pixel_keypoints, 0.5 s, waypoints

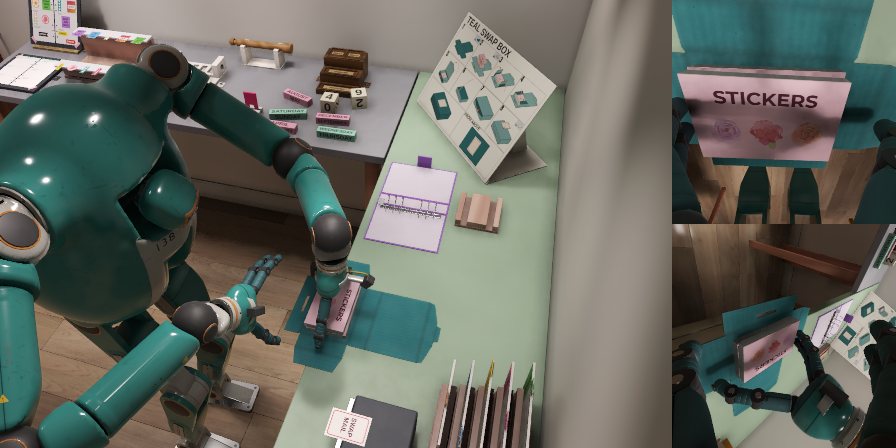R -122 149 1097, 44 -4 90, -4 -100 -3, 126, tips 0 -83 142, 12 81 143, -12 81 143. L -8 175 1156, 0 68 73, -30 70 -65, 126, tips 0 88 137, 12 -87 139, -12 -87 139. Base. Camera 989, -5 -68 -73

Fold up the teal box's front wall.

R402627500t500500500i500500500m500500500 L495571500t500499500i500501500m500500499 B493499500
